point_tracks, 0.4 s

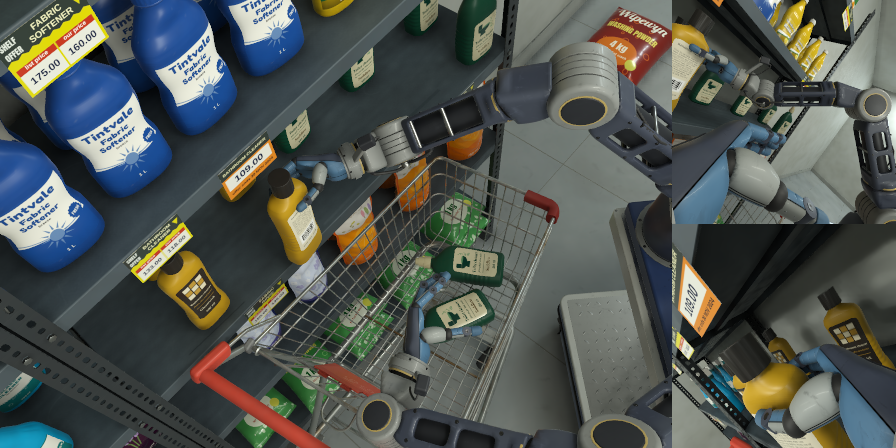R -82 -43 1146, -52 80 -31, -84 -41 35, 39, tips 11 14 104, 17 64 105, 3 65 105, -11 65 102. L 193 124 1057, 89 -44 12, 45 80 -39, 81, tips 12 11 103, 18 -86 105, 3 -90 105, -11 -90 102. Camera 2085, -15 -48 -87
0: (323.5, 144.1, 1.183)
1: (301.0, 204.8, 1.136)
2: (272.8, 191.2, 1.156)
3: (0.011, 0.014, 0.104)
4: (0.017, 0.064, 0.105)
5: (0.003, 0.065, 0.105)
6: (-0.011, 0.065, 0.102)
10: (390.6, 337.2, 1.043)
11: (474.8, 329.7, 1.038)
12: (441.5, 275.3, 1.077)
13: (0.012, 0.011, 0.103)
14: (0.018, -0.086, 0.105)
15: (0.003, -0.090, 0.105)
16: (-0.011, -0.090, 0.102)

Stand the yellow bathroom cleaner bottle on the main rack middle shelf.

0: (302.1, 132.2, 1.213)
1: (276.1, 189.8, 1.170)
2: (256.2, 180.4, 1.185)
3: (0.015, 0.040, 0.097)
4: (0.017, 0.049, 0.102)
5: (0.003, 0.059, 0.104)
6: (-0.011, 0.061, 0.101)
10: (390.6, 337.2, 1.043)
11: (474.9, 329.7, 1.038)
12: (441.5, 275.3, 1.077)
13: (0.012, 0.010, 0.103)
14: (0.018, -0.089, 0.104)
16: (-0.011, -0.089, 0.102)
